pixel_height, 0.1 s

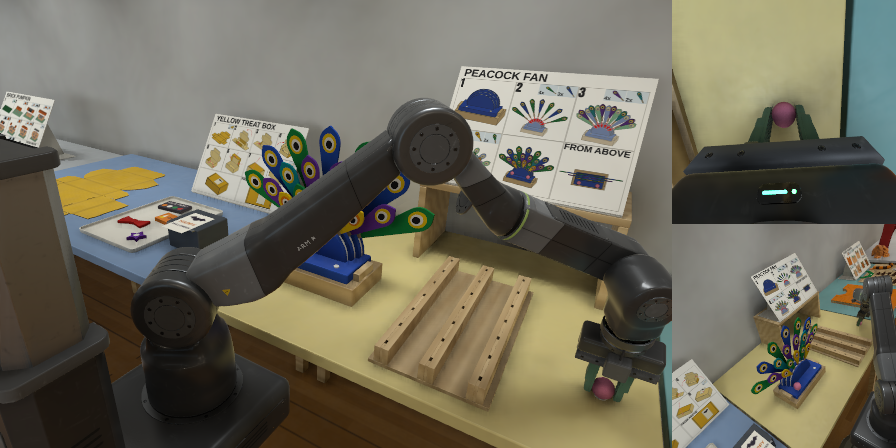R 466 538 577, 12 97 21, 85 0 -52, 33. Base. Camera 557, 1 40 92, 100 -3 0

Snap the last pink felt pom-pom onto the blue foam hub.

R602387020500500500467 B500500500
